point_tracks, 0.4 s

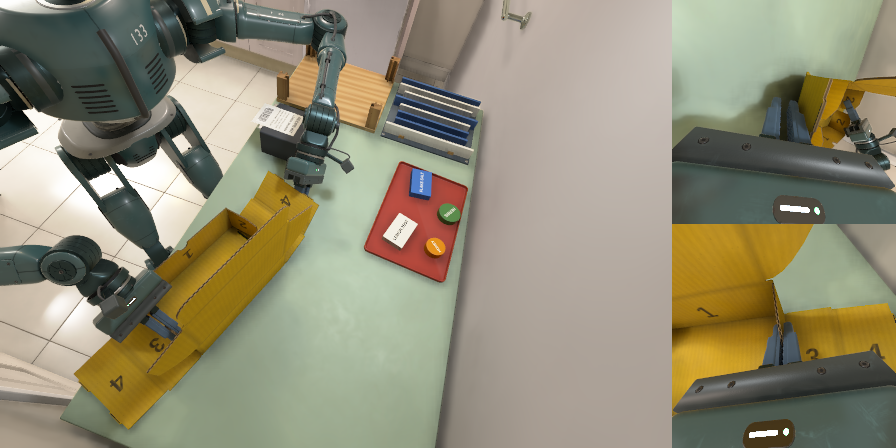R -283 200 607, 56 70 44, -50 72 -49, 2. L -91 -26 769, -27 93 23, -32 14 -94, 11. Base. Camera 1554, 12 -51 -85
0: (120.5, 294.1, 0.554)
1: (181.4, 329.2, 0.613)
2: (172.5, 339.9, 0.602)
10: (308.3, 159.7, 0.742)
11: (292.0, 212.1, 0.755)
12: (297.8, 210.6, 0.784)
base: (0.000, 0.000, 0.000)

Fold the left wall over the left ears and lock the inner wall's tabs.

0: (121.6, 294.2, 0.557)
1: (181.7, 329.9, 0.615)
2: (173.6, 339.6, 0.605)
10: (302.2, 156.1, 0.713)
11: (287.3, 211.3, 0.725)
12: (293.6, 209.8, 0.754)
